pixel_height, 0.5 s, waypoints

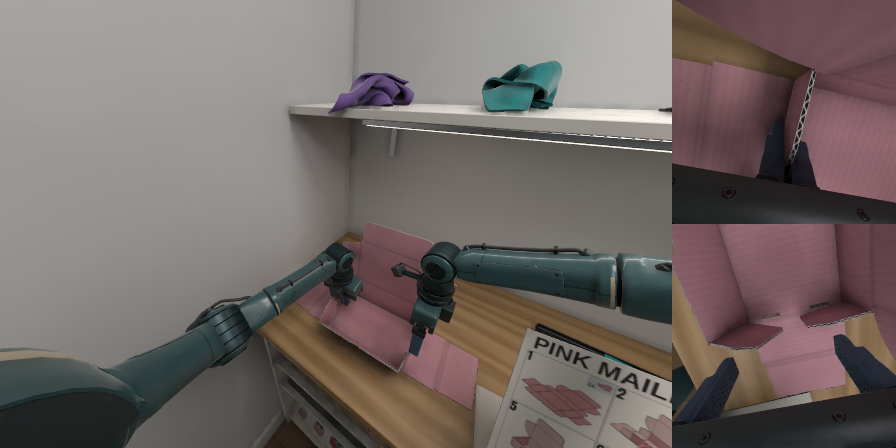R 201 481 325, 1 100 1, 56 -1 83, 98. L 30 575 493, 11 98 16, 82 0 -57, 3. Base. Head 19 31. Camera 592, 0 51 86, 100 0 0

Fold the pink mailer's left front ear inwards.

R413333083494500504511 L344299018499500501511 B500500500
